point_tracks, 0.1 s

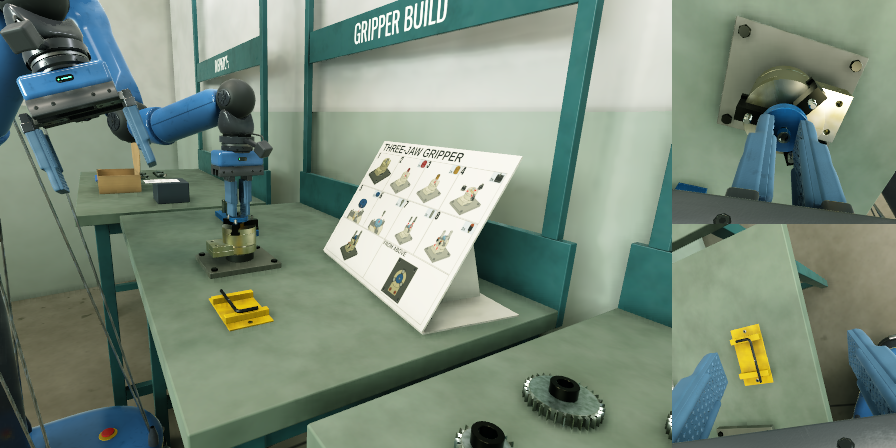R -286 -68 509, 36 93 7, -87 36 -35, 94. L -205 -31 863, -4 97 24, -81 11 -58, 18. Base. Camera 305, 3 -97 -24
0: (65.2, 75.7, 0.500)
1: (151.3, 154.1, 0.529)
2: (53.9, 183.1, 0.489)
10: (236.4, 150.7, 0.834)
11: (229.1, 209.3, 0.852)
12: (245.9, 207.6, 0.874)
base: (0.000, 0.000, 0.000)

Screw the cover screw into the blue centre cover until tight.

0: (65.2, 75.5, 0.500)
1: (151.4, 153.9, 0.529)
2: (53.9, 182.9, 0.489)
10: (236.4, 150.4, 0.833)
11: (233.6, 208.7, 0.855)
12: (241.7, 207.5, 0.869)
